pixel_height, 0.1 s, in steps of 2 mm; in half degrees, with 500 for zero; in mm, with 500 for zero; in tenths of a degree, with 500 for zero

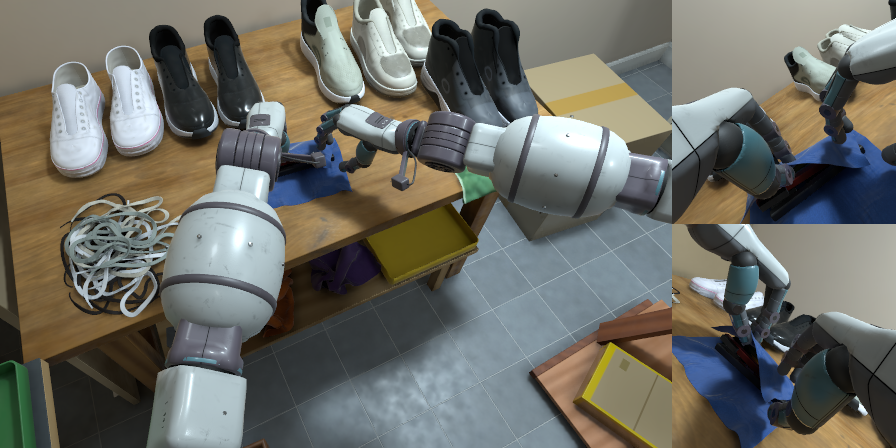R 9 681 631, -41 88 23, -66 -46 60, 40, tips 21 28 153, 30 88 155, 6 88 154. L -102 665 625, 5 94 32, 14 31 -94, 0, tips 21 -46 152, 29 -62 154, 7 -61 152. Base. Camera 1495, 1 83 56, 100 -1 0

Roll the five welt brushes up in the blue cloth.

R334152407500500500501t500500500i500500500m500500500 L277146418499506495500t502489497i500507497m500501500 B500500500
